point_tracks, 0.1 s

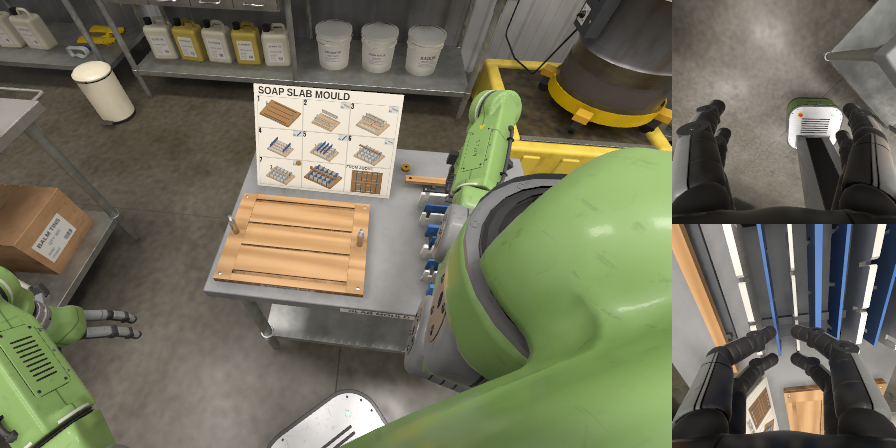R 315 -79 843, -1 58 81, -21 79 -57, 15, tips 18 -16 146, 18 15 147, -18 15 146, -18 -15 146. L -468 238 613, 0 57 82, 84 -45 31, 126, tips 18 74 147, 18 -74 147, -18 -74 147, -18 74 147. Base. Head -33 55. Camera 768, 0 -57 -82
0: (470.3, 159.3, 0.745)
1: (454.1, 188.2, 0.853)
2: (454.2, 198.0, 0.833)
3: (0.018, -0.016, 0.146)
4: (0.018, 0.015, 0.147)
5: (-0.018, 0.015, 0.146)
6: (-0.018, -0.015, 0.146)
10: (45.1, 328.0, 0.515)
11: (131.1, 325.8, 0.636)
12: (49.4, 369.2, 0.590)
13: (0.018, 0.074, 0.147)
14: (0.018, -0.074, 0.147)
15: (-0.018, -0.074, 0.147)
16: (-0.018, 0.074, 0.147)
base: (0.000, 0.000, 0.000)
head: (-0.579, 0.964)

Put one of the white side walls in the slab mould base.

0: (487.5, 155.3, 0.756)
1: (469.1, 183.7, 0.865)
2: (470.6, 193.4, 0.845)
4: (0.018, 0.015, 0.146)
5: (-0.018, 0.016, 0.146)
10: (45.3, 327.9, 0.515)
11: (131.2, 325.7, 0.636)
12: (49.5, 369.1, 0.590)
